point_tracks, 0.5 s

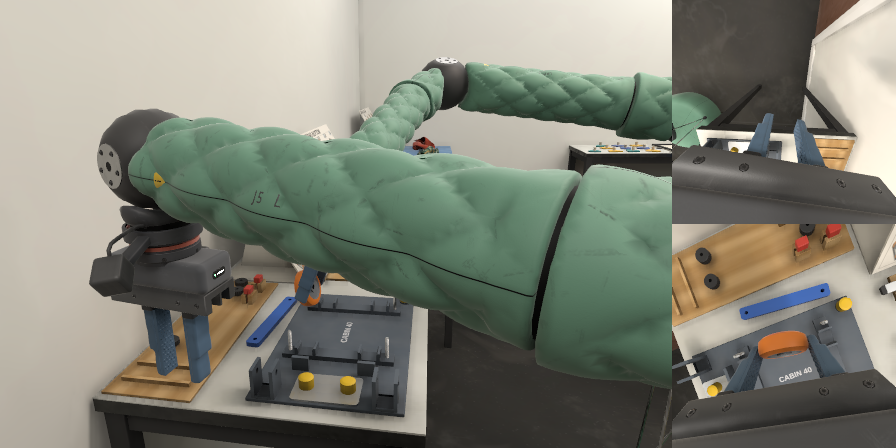R -43 106 799, -32 86 40, 34 -29 89, 63. L -155 142 471, 3 96 29, -93 -7 35, 31. Base. Camera 1218, -3 -96 -29
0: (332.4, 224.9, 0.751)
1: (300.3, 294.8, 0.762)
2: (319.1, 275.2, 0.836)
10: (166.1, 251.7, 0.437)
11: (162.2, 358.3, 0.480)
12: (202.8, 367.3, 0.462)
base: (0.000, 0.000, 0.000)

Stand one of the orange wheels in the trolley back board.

0: (324.8, 257.3, 0.617)
1: (267.5, 329.4, 0.626)
2: (284.7, 304.8, 0.695)
10: (166.0, 251.7, 0.437)
11: (162.1, 358.3, 0.480)
12: (202.8, 367.2, 0.462)
